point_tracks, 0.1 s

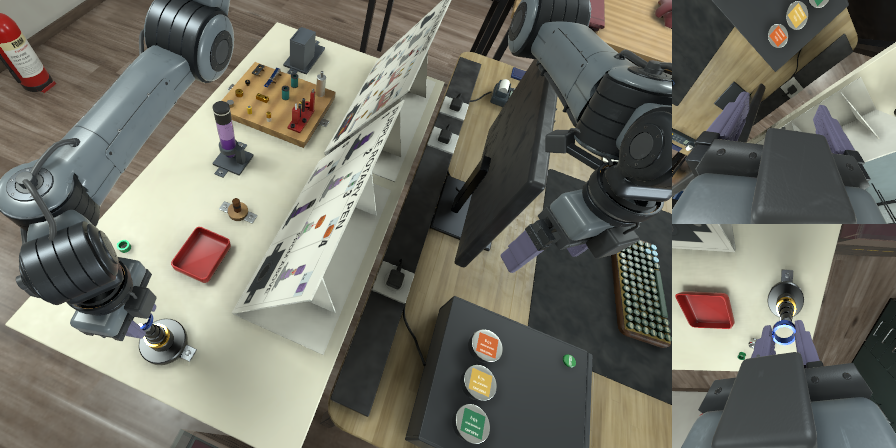R -300 144 571, -11 50 86, -15 85 -51, 31. L 286 38 515, -11 50 86, -95 19 -23, 94. Base. Camera 1610, 11 -50 -86
0: (105.5, 290.3, 0.467)
1: (144.9, 301.4, 0.584)
2: (130.8, 334.1, 0.558)
10: (607.2, 202.8, 0.412)
11: (508.1, 259.5, 0.502)
12: (576.5, 242.4, 0.529)
base: (0.000, 0.000, 0.000)

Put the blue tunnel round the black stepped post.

0: (106.2, 293.2, 0.467)
1: (141.3, 313.8, 0.575)
2: (136.5, 327.0, 0.564)
10: (607.2, 202.6, 0.413)
11: (508.1, 259.3, 0.502)
12: (576.4, 242.2, 0.529)
